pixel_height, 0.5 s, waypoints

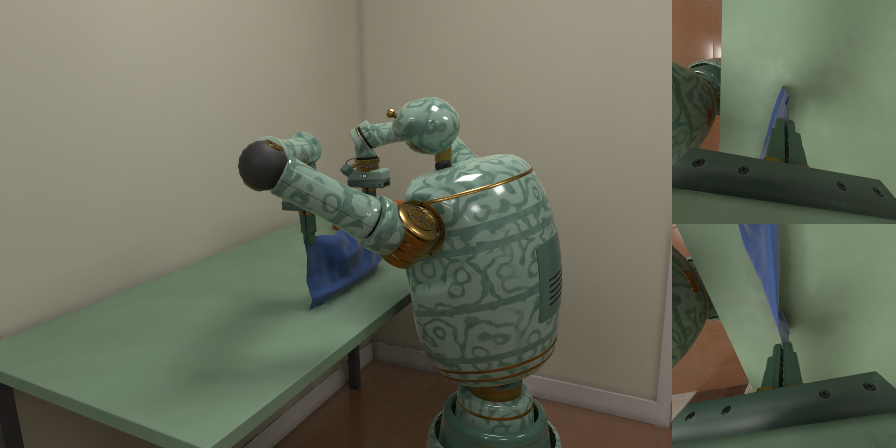R 79 378 1634, 3 100 -1, -85 3 52, 2. L -81 377 1376, 3 100 -2, -85 4 52, 2. Base. Camera 548, -1 24 97, 100 5 0

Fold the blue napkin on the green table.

R350228114494500490498 L287257115494500490498 B500500500
